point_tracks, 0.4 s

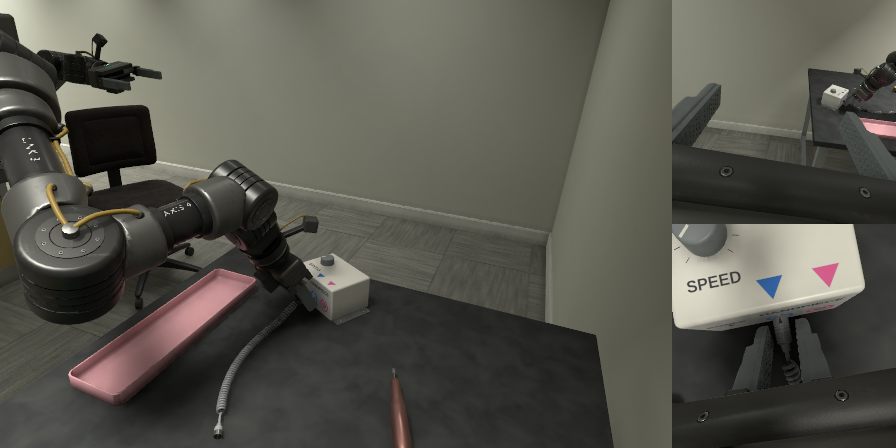R -57 141 835, 41 71 58, 60 27 -76, 23. L -507 -375 1171, 94 22 -25, -33 49 -81, 110. Camera 493, 4 -92 -40
0: (272.8, 255.9, 0.766)
1: (298.2, 294.2, 0.851)
2: (310.7, 303.3, 0.819)
10: (103.8, 72.8, 1.201)
11: (123.2, 85.3, 1.118)
12: (157.2, 73.7, 1.223)

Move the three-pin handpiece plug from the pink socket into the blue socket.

0: (271.9, 254.4, 0.764)
1: (296.6, 292.4, 0.851)
2: (310.8, 302.8, 0.815)
10: (103.7, 72.8, 1.201)
11: (123.1, 85.2, 1.118)
12: (157.2, 73.7, 1.223)
